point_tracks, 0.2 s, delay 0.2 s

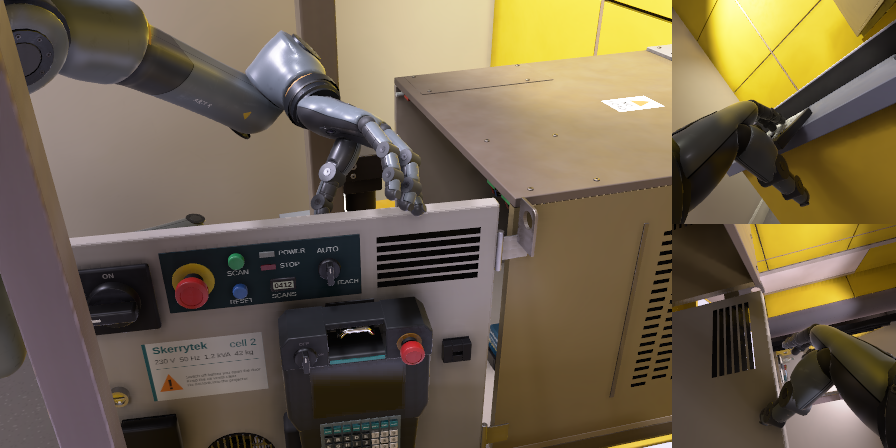R 28 -15 704, -3 95 -30, 79 -16 -59, 96, tips 17 -9 122, 29 106 123, 6 107 125, -18 107 121. L -141 96 1660, 62 52 59, -63 78 -2, 96, tips 17 13 122, 29 -106 123, 6 -105 125, -18 -106 122. Camera 1456, -5 -87 -48
0: (364.0, 105.2, 0.739)
1: (318.9, 218.1, 0.738)
2: (409.4, 198.8, 0.669)
3: (0.017, -0.009, 0.122)
4: (0.029, 0.106, 0.123)
5: (0.006, 0.107, 0.125)
6: (-0.018, 0.107, 0.121)
10: (243.6, 237.4, 1.589)
11: (262.9, 280.3, 1.658)
12: (292.5, 243.6, 1.661)
13: (0.017, 0.013, 0.122)
14: (0.029, -0.106, 0.123)
15: (0.006, -0.105, 0.125)
16: (-0.018, -0.106, 0.122)

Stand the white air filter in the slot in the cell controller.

0: (363.9, 105.4, 0.739)
1: (319.0, 218.4, 0.738)
2: (409.7, 199.0, 0.669)
3: (0.016, -0.008, 0.122)
4: (0.029, 0.106, 0.124)
10: (242.7, 232.3, 1.581)
11: (261.9, 275.8, 1.651)
12: (291.8, 239.2, 1.654)
14: (0.029, -0.106, 0.124)
15: (0.006, -0.107, 0.125)
16: (-0.018, -0.107, 0.122)
